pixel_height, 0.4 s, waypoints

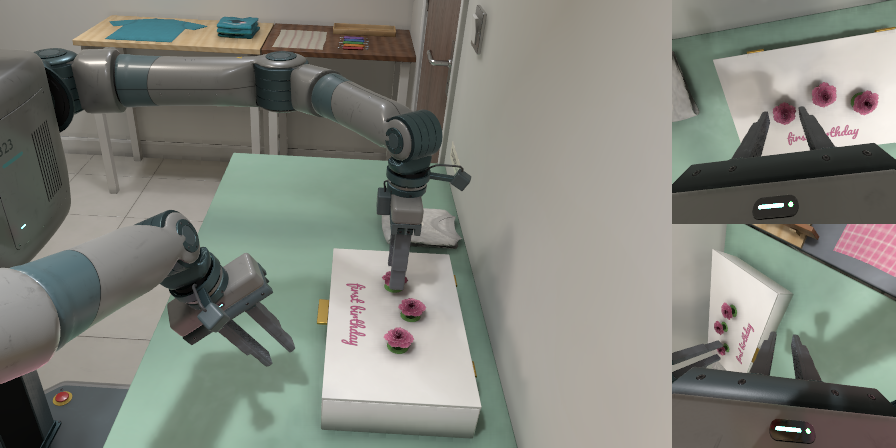R -66 613 619, 48 85 23, -82 53 -24, 29. L 129 617 822, -1 100 0, -4 0 -100, 55. Base. Camera 723, 2 54 84, 100 -4 0

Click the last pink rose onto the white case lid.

R275348110499500500500 L394277091500500499500 B500500500
